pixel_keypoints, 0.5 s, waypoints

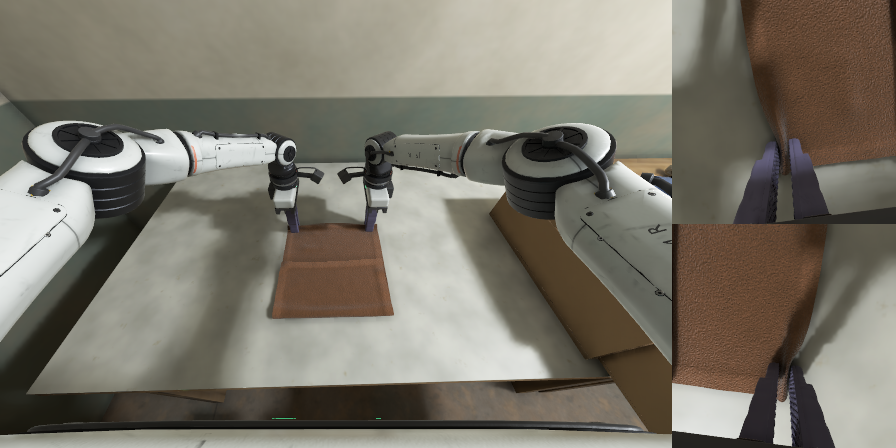R 101 3 690, 0 66 75, -2 -75 66, 13. L -126 7 687, 0 66 75, 2 75 -66, 13. Base. Head 0 49. Camera 1335, 0 -66 -75

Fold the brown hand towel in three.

R537460500532508505531499496 L452462499458510503459501495 B500500500
